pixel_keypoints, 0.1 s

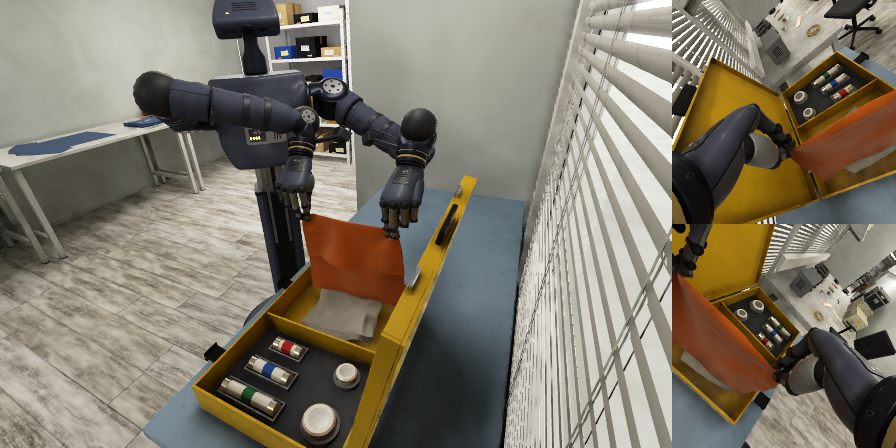R -74 -20 790, 5 89 45, -23 45 -86, 0, tips 16 36 124, 23 48 125, 6 45 125, -10 43 56, -22 42 51. L 117 18 693, 5 89 46, 45 -43 78, 0, tips 13 -38 124, 24 -47 125, 5 -49 125, -10 -43 56, -22 -42 51. Base. Camera 622, -7 -87 -48

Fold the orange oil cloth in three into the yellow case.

R457440492464508492461515492t502529487i496485493m498488492r500500500l501499500 L552460492552536492549544492t505470487i495513494m499512493r500500500l501500500 B500500500
